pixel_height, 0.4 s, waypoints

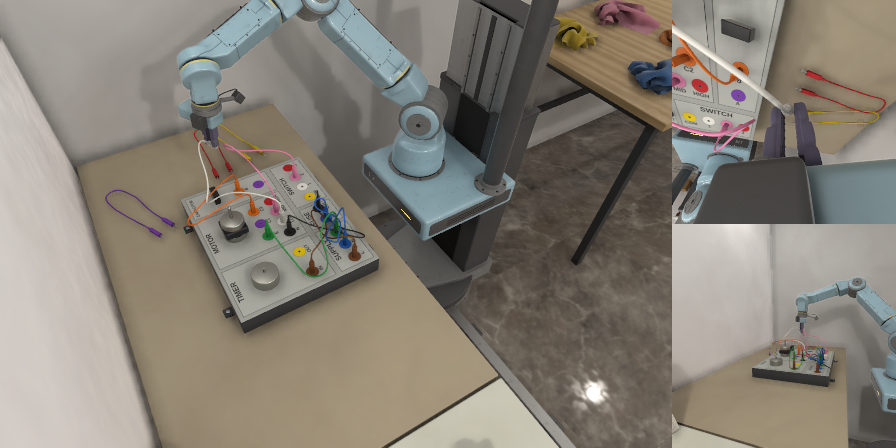R -315 754 957, -4 100 -4, -86 -2 51, 11. Base. Camera 918, -1 74 67, 100 2 0

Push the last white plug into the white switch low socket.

R229129204487540510489 B500500500
